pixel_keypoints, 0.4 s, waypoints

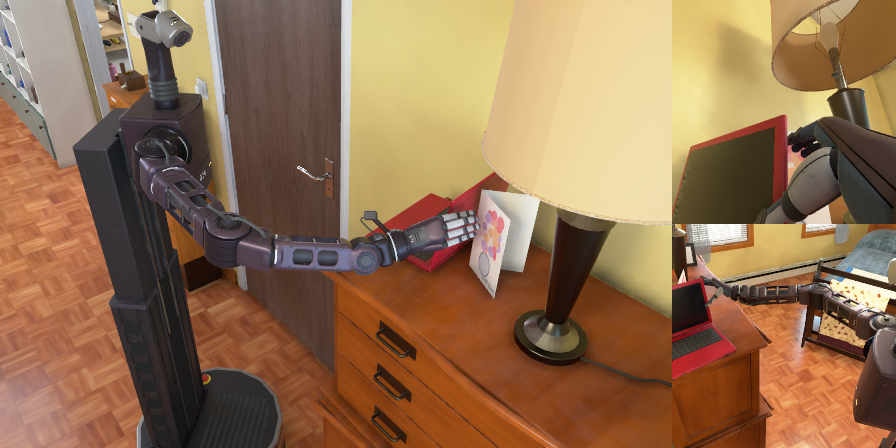R 238 -1 1150, 75 -11 65, 59 -32 -74, 81, tips 13 -10 103, 18 89 104, 3 90 105, -11 90 102, -24 88 86. Camera 1998, 0 -83 -56

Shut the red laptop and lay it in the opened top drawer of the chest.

R577504514603512507632472512i500500500r500500500
